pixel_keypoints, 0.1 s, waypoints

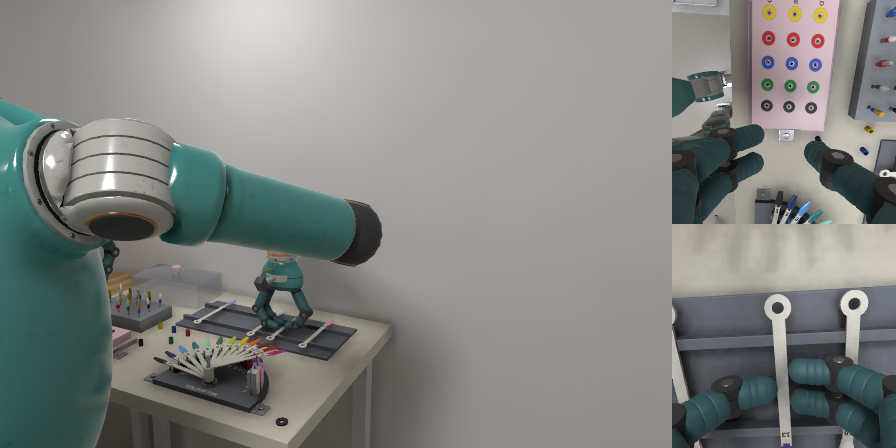R -107 213 1077, -1 98 21, -91 -9 41, 7, tips 0 -13 129, 12 11 130, -12 12 131. L -443 103 966, -2 97 24, 42 -21 88, 29, tips 0 24 146, 12 -22 147, -12 -22 147. Base. Camera 474, 1 -97 -23

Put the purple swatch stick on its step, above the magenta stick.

R446570500450656501442653498t500505500i500495500m500495500 L251487500267577500245589500t500501499i500500500m500500500
